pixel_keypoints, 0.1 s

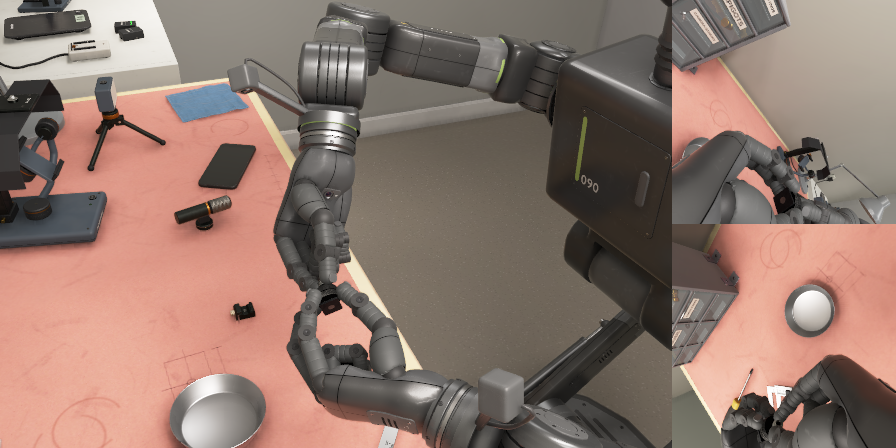R -14 52 606, 26 72 -64, -47 68 56, 0, tips 14 38 123, 16 56 124, 7 45 63, -10 43 56, -22 42 51. L -6 72 586, -31 -72 62, 93 -38 3, 14, tips 15 -31 124, 24 -58 125, 7 -62 125, -10 -43 56, -22 -42 51. Camera 616, 0 -81 -58

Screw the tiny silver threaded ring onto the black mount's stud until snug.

R457452500487571498482590502t505514494i502488495m500500500r500500500l500500500 L538792500502609500483621500t502476491i497511496m499513494r499501500l500500500
